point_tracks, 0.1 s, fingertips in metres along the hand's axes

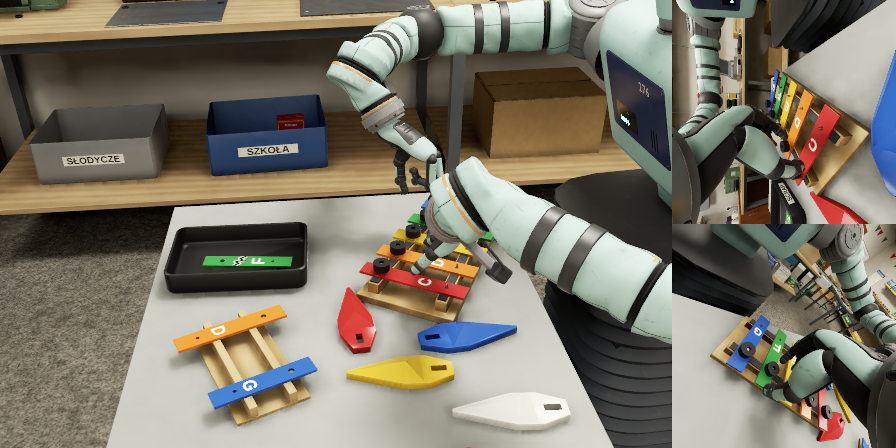R 124 -48 1072, 4 86 51, 80 28 -54, 22, tips 13 15 104, 13 64 105, 5 37 62. L 116 45 934, -45 62 64, -43 48 -76, 23, tips 12 -15 104, 13 -64 105, 6 -37 62. Camera 1395, -4 -85 -52
0: (418.4, 116.9, 1.011)
1: (405.1, 187.5, 1.084)
2: (429.2, 194.7, 1.061)
3 thumb: (0.013, 0.015, 0.104)
4 index: (0.013, 0.064, 0.105)
5 middle: (0.005, 0.037, 0.062)
10: (475.1, 198.7, 0.856)
11: (417.3, 265.7, 0.917)
12: (428.1, 249.0, 0.950)
13 thumb: (0.012, -0.015, 0.104)
14 index: (0.013, -0.064, 0.105)
15 middle: (0.006, -0.037, 0.062)

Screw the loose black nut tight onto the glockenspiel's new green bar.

0: (419.4, 116.7, 1.011)
1: (405.1, 187.5, 1.082)
2: (430.0, 193.9, 1.062)
4 index: (0.013, 0.063, 0.105)
10: (475.2, 198.4, 0.857)
11: (417.3, 265.5, 0.918)
12: (428.2, 248.6, 0.950)
13 thumb: (0.013, -0.015, 0.104)
15 middle: (0.006, -0.037, 0.061)
